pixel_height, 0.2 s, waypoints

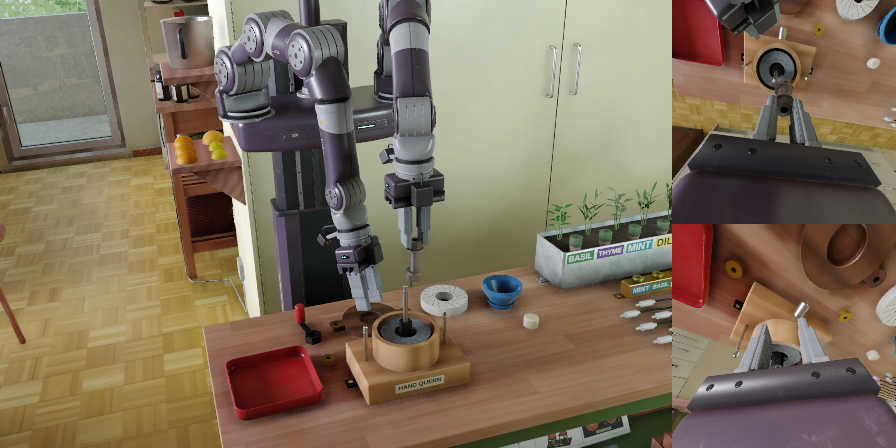R 33 685 1139, 17 96 -22, 53 10 84, 39. L 116 514 1064, 0 100 1, 96 -1 27, 21. Base. Camera 807, -2 41 91, 100 5 0

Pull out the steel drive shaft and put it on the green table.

R398303149496540479500 L455252249500500500479 B501501500
